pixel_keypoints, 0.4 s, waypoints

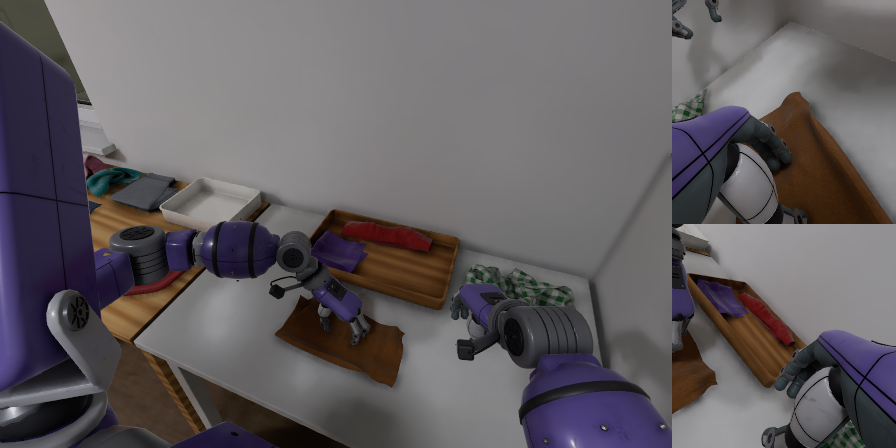R 225 182 611, 3 67 74, -2 -74 67, 40, tips 15 19 124, 24 74 125, 6 75 125, -10 40 66. L 12 241 779, 3 79 61, -91 -22 34, 50, tips 15 -14 124, 24 -79 126, 6 -80 126, -10 -40 66. Base. Camera 1468, -3 -79 -61

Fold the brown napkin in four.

R646599500632681497622628503t500500500m500501500r500500499 L503609506492655504518669507t500500500i500500500m500500500r500500500 B500500500
